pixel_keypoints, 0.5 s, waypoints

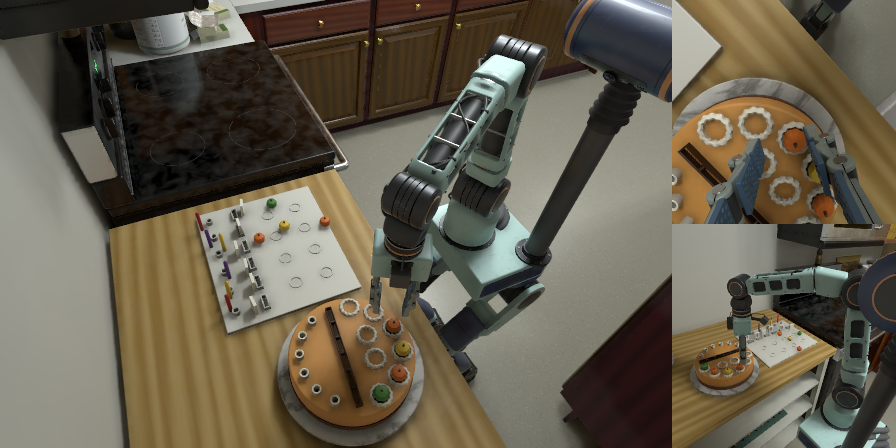R 107 153 849, -1 67 74, 99 10 -7, 43. Base. Camera 1759, 1 -66 -75

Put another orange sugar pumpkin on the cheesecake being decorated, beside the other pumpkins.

R516467659501518649527530639 B500500500
